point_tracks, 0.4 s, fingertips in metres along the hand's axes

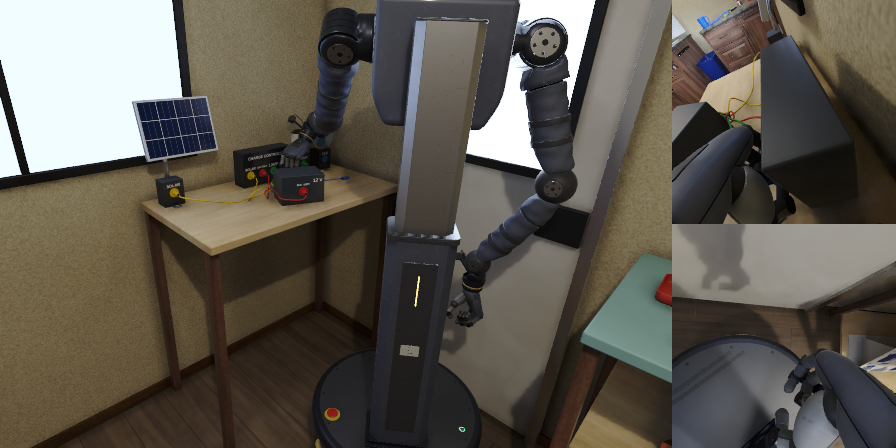R 362 307 1340, -65 74 20, 74 55 39, 10, tips 17 29 106, 17 65 108, 7 43 74, -10 41 66, -22 39 59. L -188 -203 1654, -21 84 50, 56 -31 77, 0, tips 16 -37 105, 18 -57 107, 6 -45 62, -10 -43 56, -22 -42 50. Base. Camera 1319, 3 -92 -40
0: (477.8, 293.9, 1.317)
1: (447.4, 318.6, 1.335)
2: (453.5, 323.0, 1.346)
3 thumb: (0.017, 0.029, 0.106)
4 index: (0.017, 0.065, 0.108)
5 middle: (0.007, 0.043, 0.074)
6 ring: (-0.010, 0.041, 0.066)
7 little: (-0.022, 0.039, 0.059)
10: (291.5, 141.5, 1.594)
11: (288.1, 170.0, 1.662)
12: (284.8, 171.1, 1.647)
13 thumb: (0.016, -0.037, 0.105)
14 index: (0.018, -0.057, 0.107)
15 middle: (0.006, -0.045, 0.062)
16 ring: (-0.010, -0.043, 0.056)
17 little: (-0.022, -0.042, 0.050)
base: (0.000, 0.000, 0.000)

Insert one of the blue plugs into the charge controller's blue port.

0: (477.3, 293.6, 1.318)
1: (447.0, 318.4, 1.335)
2: (453.2, 322.9, 1.347)
3 thumb: (0.016, 0.029, 0.106)
4 index: (0.017, 0.066, 0.107)
7 little: (-0.021, 0.038, 0.059)
10: (289.6, 140.7, 1.602)
11: (286.0, 169.0, 1.669)
12: (282.9, 170.2, 1.654)
13 thumb: (0.022, -0.061, 0.088)
14 index: (0.025, -0.033, 0.088)
17 little: (-0.022, -0.042, 0.051)
